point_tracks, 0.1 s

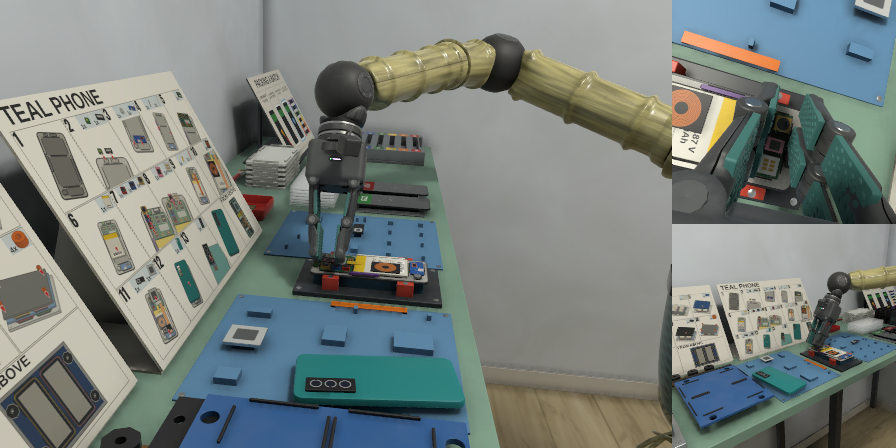R -10 32 755, -10 98 -20, -99 -8 9, 20. Camera 338, 4 -94 -34
0: (335.9, 162.8, 0.779)
1: (342.0, 247.3, 0.753)
2: (313.0, 244.8, 0.756)

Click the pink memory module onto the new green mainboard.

0: (336.4, 159.8, 0.777)
1: (342.5, 244.3, 0.751)
2: (313.4, 241.9, 0.755)
